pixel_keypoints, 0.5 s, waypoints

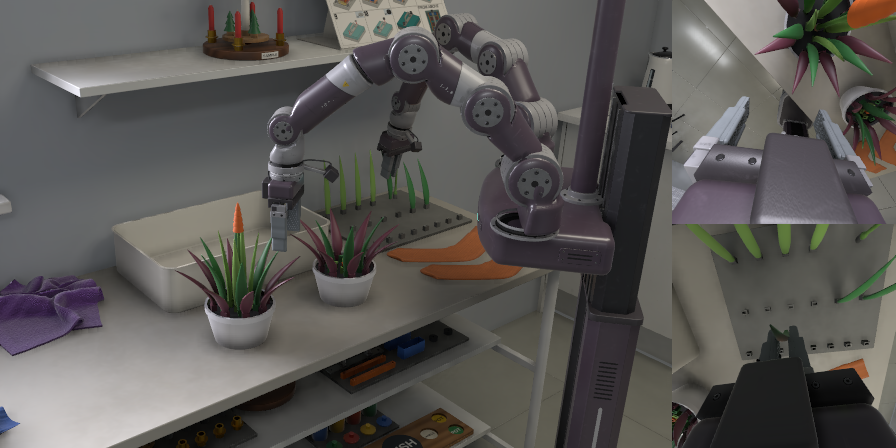R 151 -148 2289, -18 82 54, 74 -25 63, 16. L -99 21 1592, -2 92 39, 20 -37 90, 94. Base. Camera 922, 2 -92 -39

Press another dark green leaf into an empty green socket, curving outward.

R537375419525437420530434417 L450430500 B500500500
